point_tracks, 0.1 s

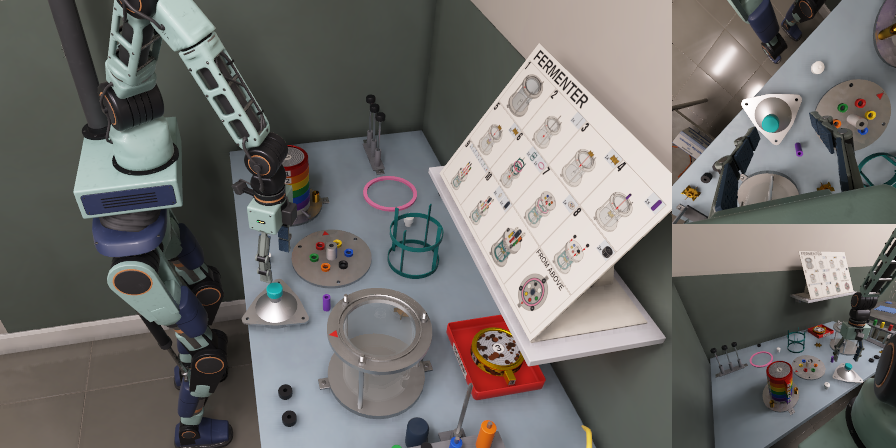R -133 78 1313, -1 74 67, 33 -63 70, 88. Base. Camera 1065, 0 -75 -67
0: (270.9, 217.9, 1.232)
1: (264.4, 275.8, 1.275)
2: (284.1, 242.5, 1.351)
base: (0.000, 0.000, 0.000)

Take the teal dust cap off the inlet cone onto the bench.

0: (269.2, 230.5, 1.224)
1: (259.7, 287.1, 1.269)
2: (285.5, 255.9, 1.339)
